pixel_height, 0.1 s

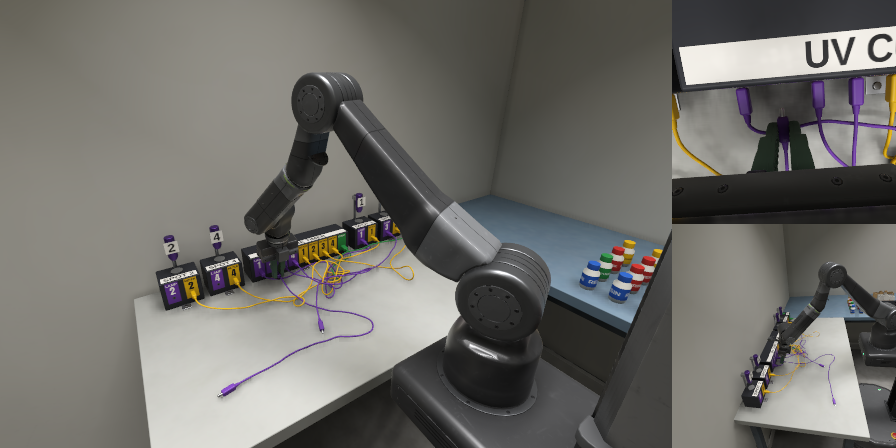R -185 542 867, -10 98 16, 85 0 53, 11. Base. Camera 585, -1 40 91, 100 2 0

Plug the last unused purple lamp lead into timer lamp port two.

R277272043501500500489 B500500500
